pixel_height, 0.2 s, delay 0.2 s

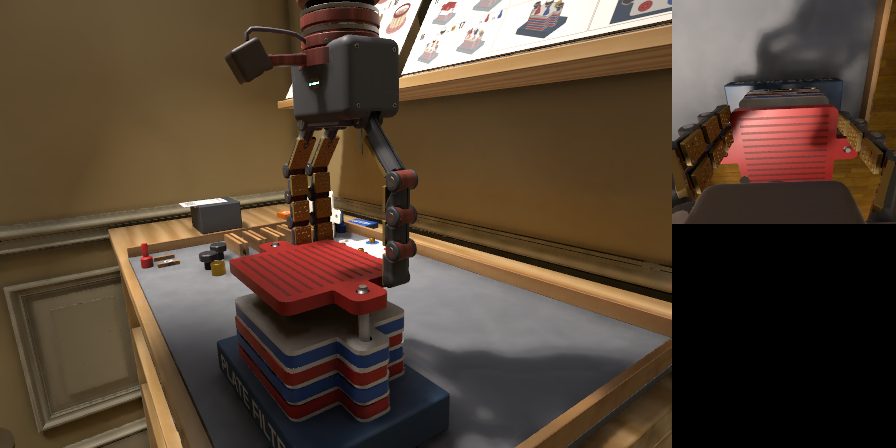R 6 114 354, 0 100 0, 53 0 -85, 119. Camera 252, -1 23 97, 100 4 0

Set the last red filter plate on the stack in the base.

R349265130500500500491
